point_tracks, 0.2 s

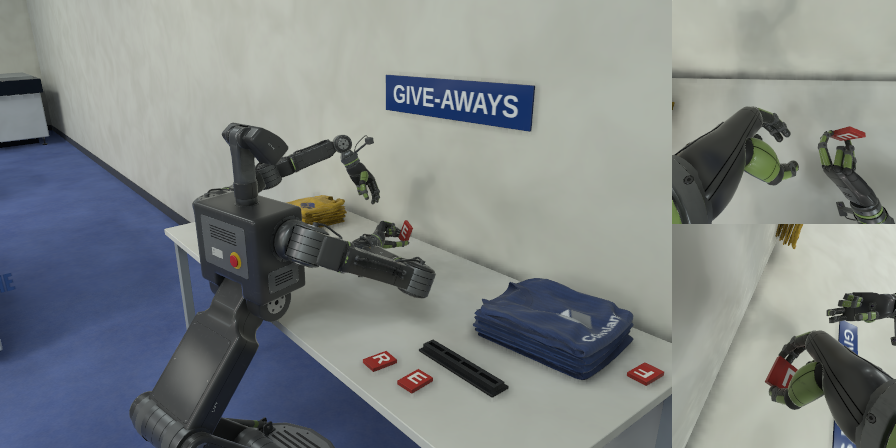R 230 50 1920, 93 3 37, -31 -49 82, 45, tips 16 19 124, 23 79 125, 7 78 125, -10 42 56, -22 42 51. L 125 -93 1994, 16 92 -34, -57 -20 -80, 39, tips 15 -20 124, 24 -74 125, 6 -74 125, -10 -40 66, -22 -39 59. Base. Camera 828, -3 -94 -34
0: (369.7, 236.6, 1.876)
1: (404.7, 242.0, 1.894)
2: (397.2, 232.5, 1.946)
3: (0.016, 0.019, 0.124)
4: (0.023, 0.079, 0.125)
5: (0.007, 0.078, 0.125)
6: (-0.010, 0.042, 0.056)
7: (-0.022, 0.042, 0.051)
10: (363.6, 167.8, 2.035)
11: (365.3, 195.4, 1.971)
12: (373.8, 199.2, 2.018)
13: (0.015, -0.020, 0.124)
14: (0.024, -0.074, 0.125)
15: (0.006, -0.074, 0.125)
16: (-0.010, -0.040, 0.066)
17: (-0.022, -0.039, 0.059)
base: (0.000, 0.000, 0.000)

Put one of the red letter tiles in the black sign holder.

0: (364.6, 239.6, 1.875)
1: (398.9, 239.4, 1.901)
2: (392.1, 233.0, 1.942)
3: (0.017, 0.039, 0.120)
4: (0.022, 0.067, 0.123)
5: (0.006, 0.068, 0.123)
10: (363.6, 167.8, 2.035)
11: (365.4, 195.3, 1.970)
12: (373.9, 199.2, 2.018)
15: (0.006, -0.075, 0.125)
17: (-0.021, -0.039, 0.060)
